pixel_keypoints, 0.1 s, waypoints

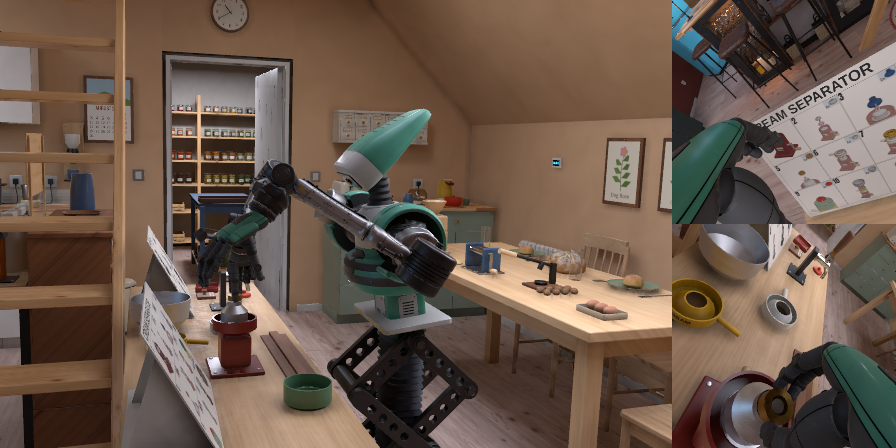R -261 185 1676, -1 99 11, -17 -11 98, 32, tips 18 25 124, 24 73 126, 6 70 125, -10 43 56, -21 41 51. L -206 106 1278, -2 99 13, 89 -4 45, 96, tips 15 12 123, 21 -106 124, 4 -106 125, -13 -107 122, -28 -104 102. Base. Camera 598, 2 -99 -12

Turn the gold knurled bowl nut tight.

R400536499404607500395601499t499498500i500502499m500501500r500500500l500500500 L396489501423575500367581500 B500499500
